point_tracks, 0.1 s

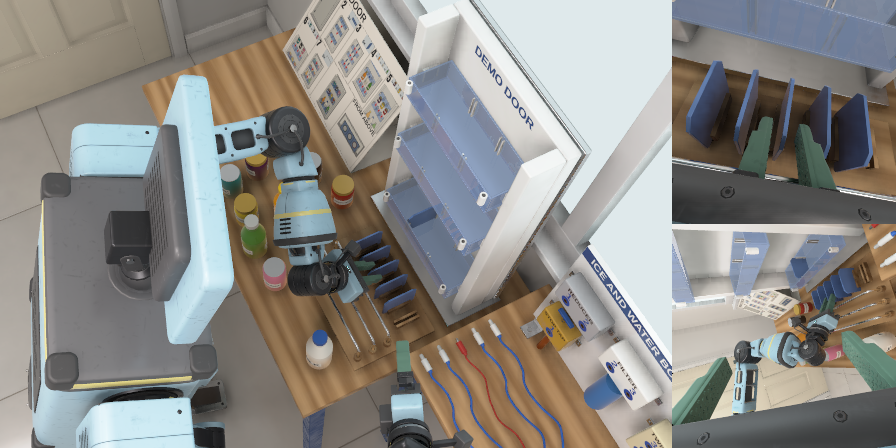R 117 251 1316, 2 -60 80, 12 80 60, 110. L 83 110 1770, 66 -3 75, 46 81 -37, 24. Base. Camera 1712, 4 -43 -90
0: (408.2, 429.5, 1.220)
1: (401.5, 344.8, 1.277)
2: (406.3, 397.2, 1.354)
10: (336.8, 275.3, 1.679)
11: (375.9, 279.4, 1.762)
12: (366.8, 263.3, 1.778)
base: (0.000, 0.000, 0.000)

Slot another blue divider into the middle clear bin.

0: (408.2, 429.6, 1.220)
1: (401.5, 344.8, 1.277)
2: (406.4, 397.3, 1.354)
10: (338.3, 276.3, 1.689)
11: (377.2, 280.3, 1.771)
12: (368.1, 264.3, 1.788)
